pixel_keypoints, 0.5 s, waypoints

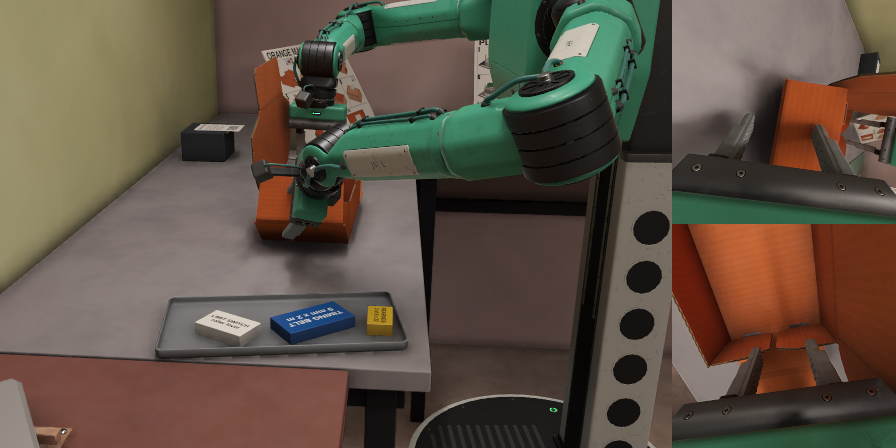R -40 -124 1545, -4 95 32, -99 -8 11, 52. L -72 -21 1245, -34 36 87, 7 -91 41, 70. Base. Camera 465, 1 -95 -32

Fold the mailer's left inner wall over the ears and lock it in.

R482330503498418502465416502 L481410562461421557456492554 B500500500
